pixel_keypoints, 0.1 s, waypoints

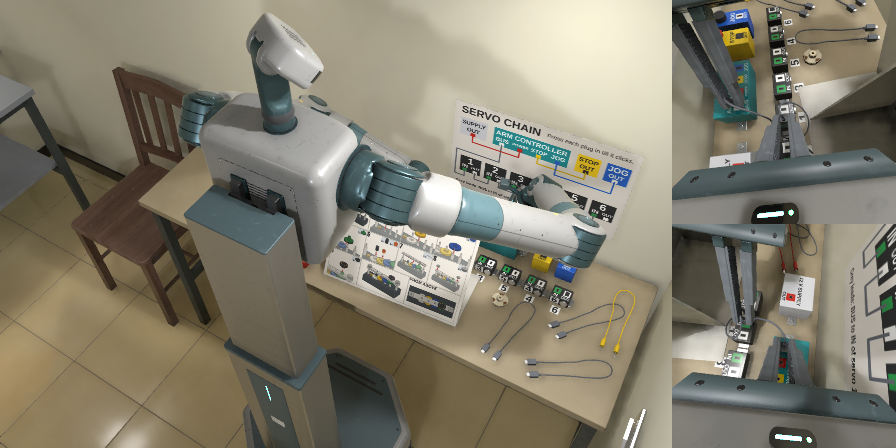R 447 6 1879, -39 36 85, 51 -68 52, 14. L 360 57 1867, 54 74 40, -52 67 -52, 14. Base. Camera 1528, -8 -65 -75

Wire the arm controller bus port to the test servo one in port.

R673483504647508506649502502 L601487504619535506621528502 B500499500
